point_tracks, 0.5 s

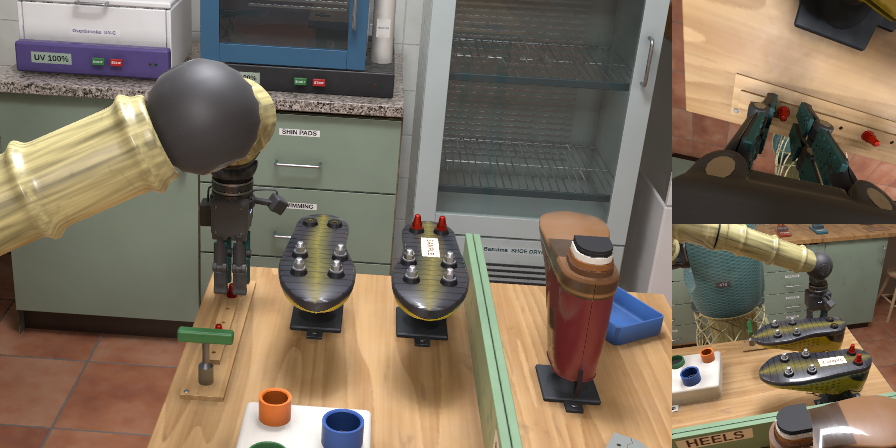R -166 86 1566, -5 91 41, -5 40 -91, 28. Camera 763, 5 -91 -40
0: (231.5, 207.7, 1.518)
1: (233.3, 270.1, 1.588)
2: (228.9, 283.7, 1.545)

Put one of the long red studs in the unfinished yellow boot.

0: (231.3, 214.2, 1.522)
1: (233.2, 276.1, 1.593)
2: (228.9, 289.8, 1.549)
